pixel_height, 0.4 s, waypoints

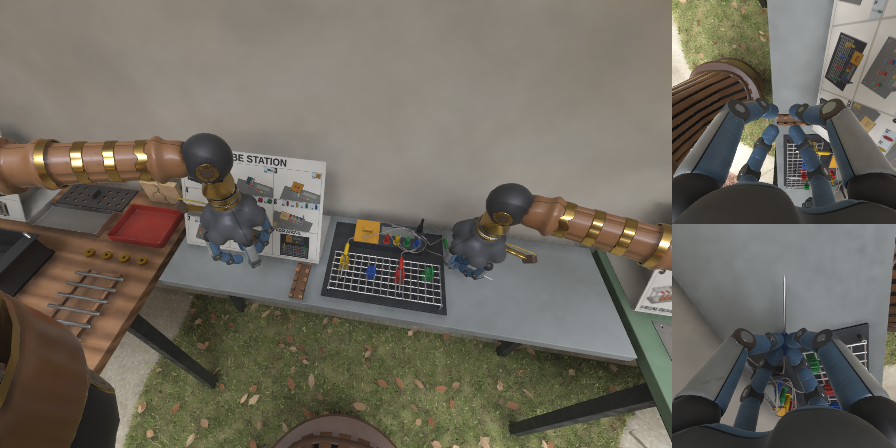R 342 702 449, 3 99 17, -97 7 -24, 9, tips 0 -14 178, 15 1 178, 1 15 178, -14 -1 177. L -211 600 413, 1 100 2, -57 -1 82, 29, tips 0 24 179, 25 0 179, 0 -24 179, -24 0 179. Base. Camera 770, 0 77 64, 100 0 0

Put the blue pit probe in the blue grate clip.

R440241131498554509491t501505497i490494494m496491494r507506496 L247251169499500501501t500500501i500500500m500500500r500500500 B500500500
